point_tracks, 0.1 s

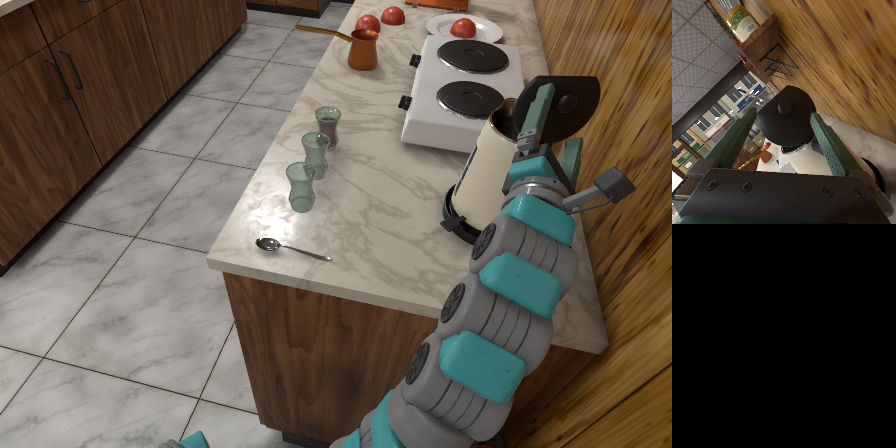R 292 -134 562, 44 -74 51, 63 66 41, 80. Camera 1489, 4 -69 -72
0: (541.5, 183.9, 0.501)
1: (542.9, 89.7, 0.542)
2: (574.9, 147.9, 0.583)

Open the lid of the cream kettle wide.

0: (545.0, 204.6, 0.477)
1: (543.4, 105.1, 0.520)
2: (577.3, 164.2, 0.560)
